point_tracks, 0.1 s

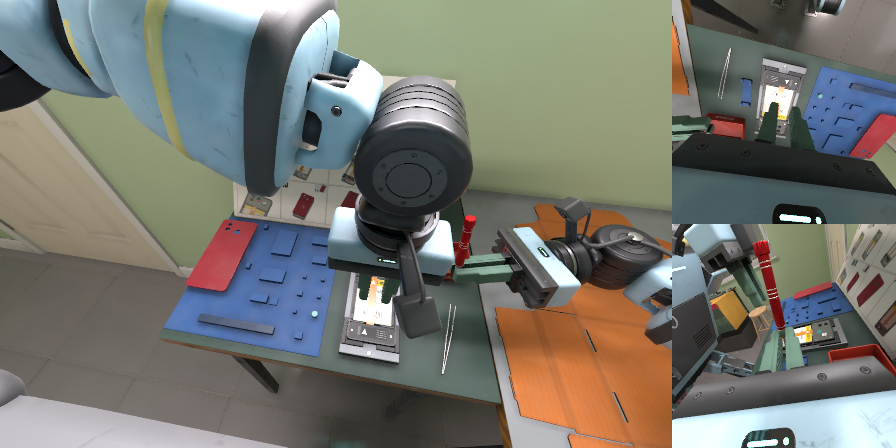R 182 69 383, -99 11 7, -1 -64 77, 7. L 50 85 333, 0 65 76, -98 -14 12, 17. Base. Head 9 49. Camera 438, 0 -66 -75
0: (545.9, 262.2, 0.374)
1: (463.2, 277.2, 0.373)
2: (456.3, 263.1, 0.393)
10: (389.9, 229.7, 0.243)
11: (360.2, 287.3, 0.336)
12: (389.4, 292.2, 0.331)
base: (0.000, 0.000, 0.000)
head: (0.152, 0.849)

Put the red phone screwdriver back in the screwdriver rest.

0: (559.2, 270.1, 0.347)
1: (461.2, 278.8, 0.376)
2: (458.8, 269.7, 0.392)
10: (368.1, 238.7, 0.259)
11: (346.5, 287.4, 0.355)
12: (371.9, 299.5, 0.344)
